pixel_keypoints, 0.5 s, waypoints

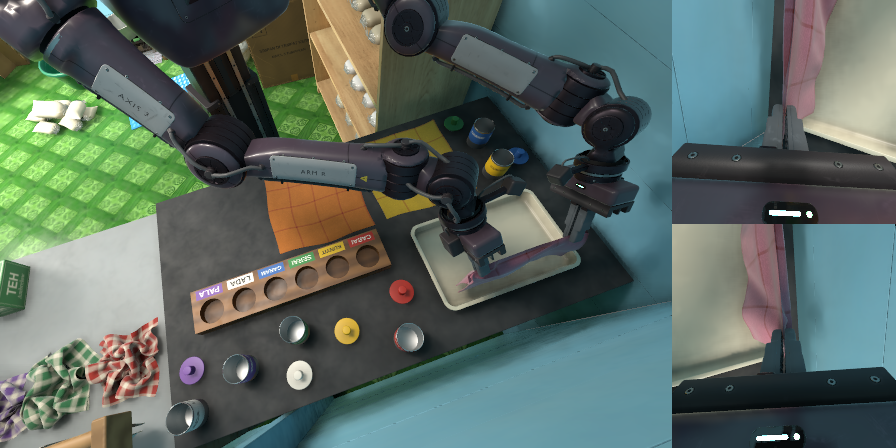R 270 81 557, 47 70 54, 23 50 -84, 3. L 453 19 570, 12 83 54, -23 -50 83, 3. Base. Camera 693, -8 -42 -91

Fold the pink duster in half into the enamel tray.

R627498499639561495645569503 L756427497731510494739517502 B500500500
